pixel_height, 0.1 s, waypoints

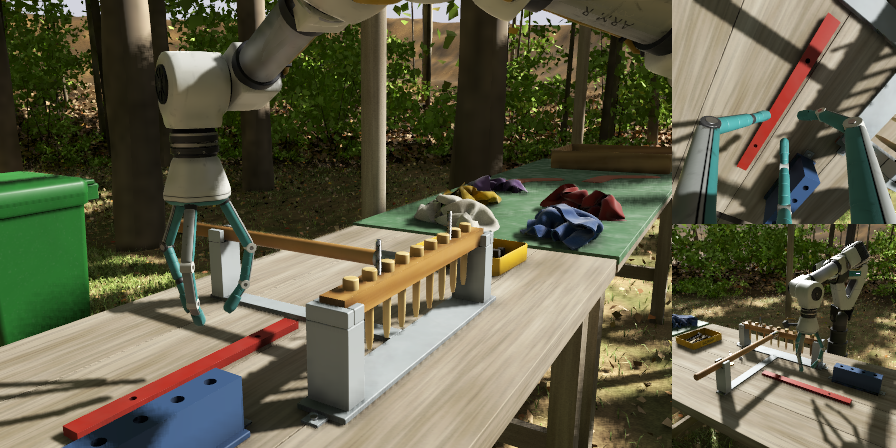R -177 275 747, 1 100 0, 84 -1 -55, 47, tips 0 -30 199, 26 15 199, -26 15 200. Base. Camera 369, 0 21 98, 100 1 0

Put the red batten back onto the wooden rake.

R202308093500502501500t500500500i500500500m500500500 B500500500
